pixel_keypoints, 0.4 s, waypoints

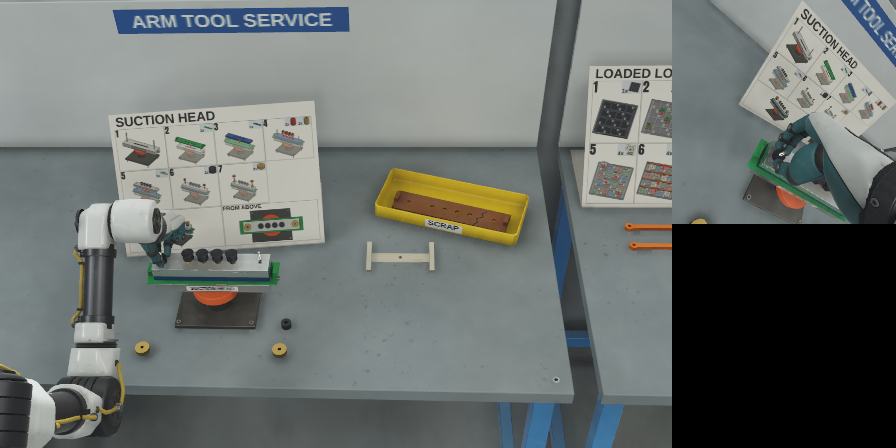R -334 61 1724, 5 71 70, 5 -70 71, 12, tips 14 33 124, 24 61 125, 6 59 125, -10 42 56, -22 42 51. Base. Camera 1379, -5 -71 -70

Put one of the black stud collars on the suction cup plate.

R313478500323558497328534502t500492500i500509500m500509500r500500501l501499501 B500501500
